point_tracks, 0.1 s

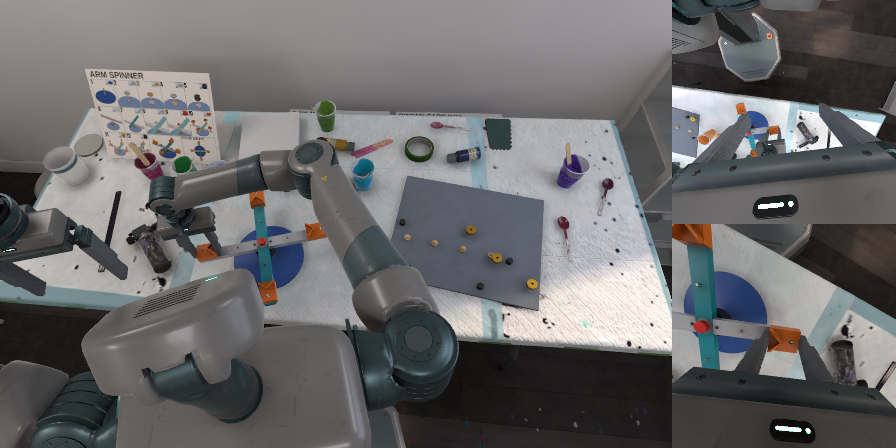R -355 71 1136, 7 51 85, -98 20 -4, 53. L -430 92 696, 7 51 86, -98 19 -3, 128. Base. Camera 1098, -7 -51 -86
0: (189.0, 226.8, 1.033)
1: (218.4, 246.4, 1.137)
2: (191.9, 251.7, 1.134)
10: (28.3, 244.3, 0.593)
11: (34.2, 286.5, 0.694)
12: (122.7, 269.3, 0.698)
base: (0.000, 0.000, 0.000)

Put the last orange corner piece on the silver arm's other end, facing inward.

0: (189.5, 228.7, 1.037)
1: (217.2, 248.1, 1.141)
2: (194.4, 252.7, 1.139)
10: (28.5, 244.5, 0.593)
11: (34.3, 286.5, 0.693)
12: (122.8, 269.4, 0.698)
